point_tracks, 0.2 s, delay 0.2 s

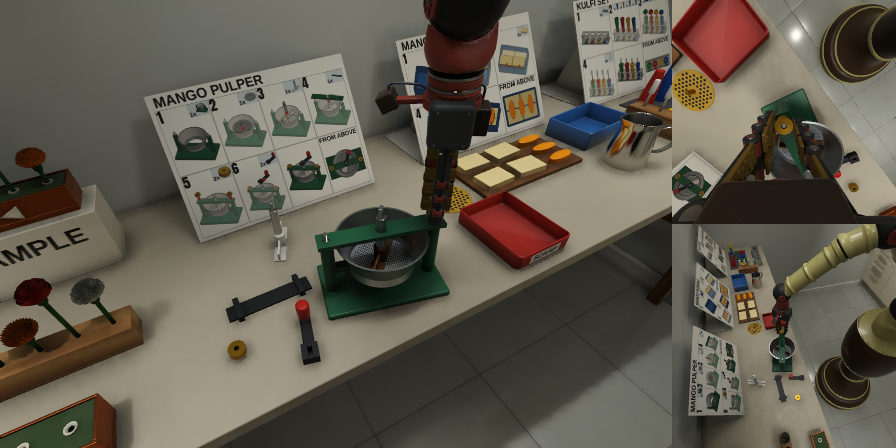R 155 -27 555, 7 75 66, -20 66 -73, 25. Base. Camera 506, -7 -75 -65
0: (445.6, 134.2, 0.476)
1: (435.4, 196.4, 0.571)
2: (435.3, 214.7, 0.538)
base: (0.000, 0.000, 0.000)

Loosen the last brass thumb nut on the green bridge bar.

0: (446.2, 134.5, 0.475)
1: (430.2, 198.2, 0.569)
2: (441.6, 213.8, 0.539)
